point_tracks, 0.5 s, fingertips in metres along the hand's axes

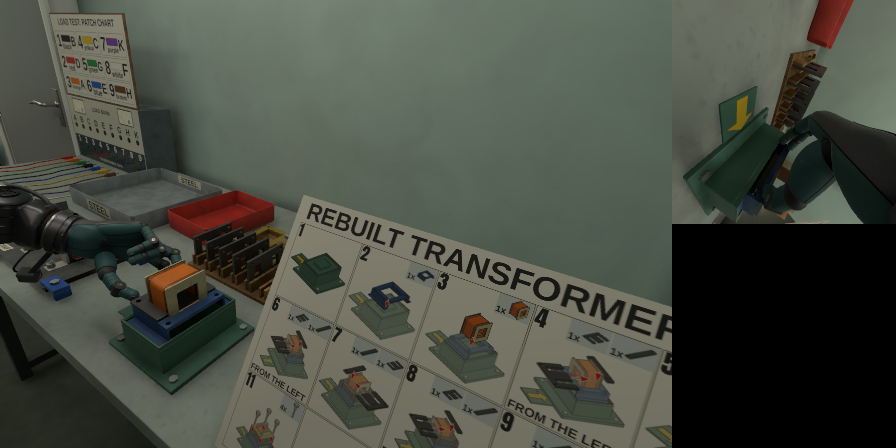R -279 92 525, 75 60 -27, 49 -22 84, 60, tips 15 10 122, 23 85 123, 6 85 123, -9 31 78, -18 32 70. Base. Camera 402, 8 -90 -42
0: (110.9, 234.9, 0.558)
1: (128.9, 292.7, 0.492)
2: (177.6, 273.3, 0.559)
3 thumb: (0.015, 0.010, 0.122)
4 index: (0.023, 0.085, 0.123)
5 middle: (0.006, 0.085, 0.123)
6 ring: (-0.009, 0.031, 0.078)
7 little: (-0.018, 0.032, 0.070)
base: (0.000, 0.000, 0.000)

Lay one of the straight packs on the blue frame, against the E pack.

0: (111.3, 235.7, 0.556)
1: (130.1, 293.8, 0.490)
2: (178.8, 273.9, 0.558)
5 middle: (0.006, 0.086, 0.123)
7 little: (-0.018, 0.032, 0.071)
